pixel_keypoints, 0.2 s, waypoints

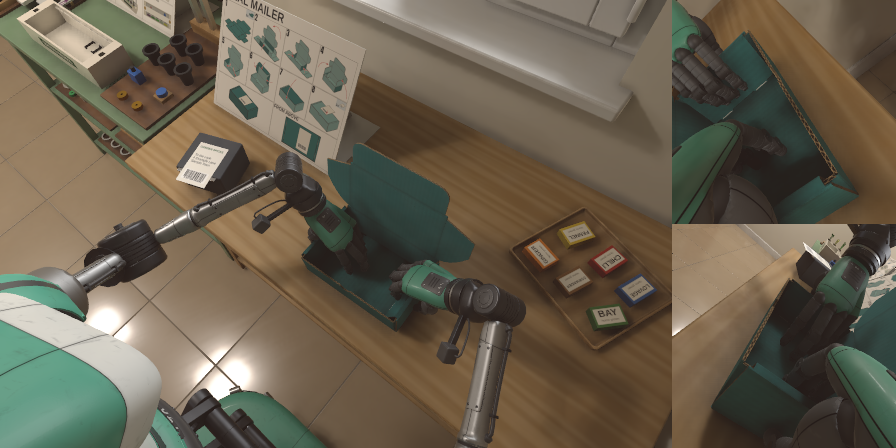R 142 149 875, -6 40 91, -78 -59 21, 27, tips 15 29 123, 21 69 125, 4 72 125, -12 76 122, -28 71 110. L -8 62 953, 2 44 90, -78 -56 29, 96, tips 16 3 124, 21 -98 126, 0 -119 121, -12 -99 122, -28 -97 106. Base. Camera 870, -9 -50 -86

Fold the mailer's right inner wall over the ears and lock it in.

R590590501579621504569610498t501511498i500488497m500494499r500497500l500496500 L494510506475522504516568508t500499500i500501500m500501500r500500500l500499499 B500500500
